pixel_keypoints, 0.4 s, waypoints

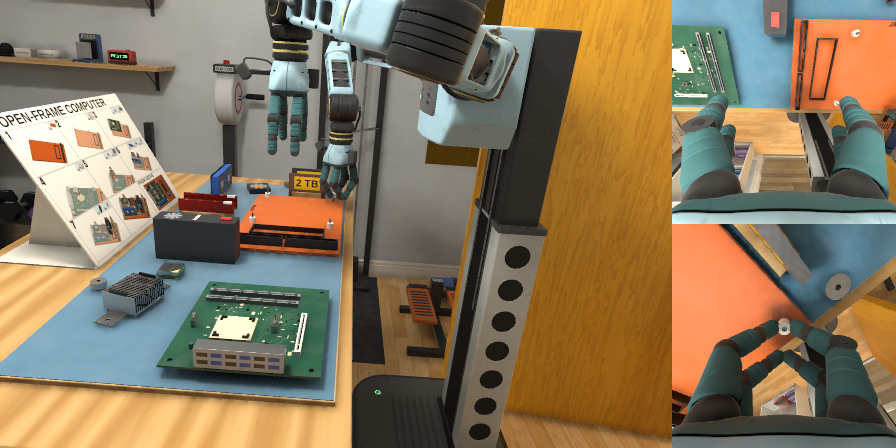R 7 -79 1214, -4 94 35, 72 -21 66, 8, tips 19 -11 130, 19 12 131, -19 5 128, -19 -6 128. L -84 -148 820, -6 93 35, 3 -35 94, 112, tips 19 66 131, 19 -66 131, -19 -66 131, -19 66 131. Base. Camera 396, 6 -93 -35

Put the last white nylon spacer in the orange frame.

R504391502499459504504457500t500509497i500484493m500491496r500508496 L454268500 B500500500
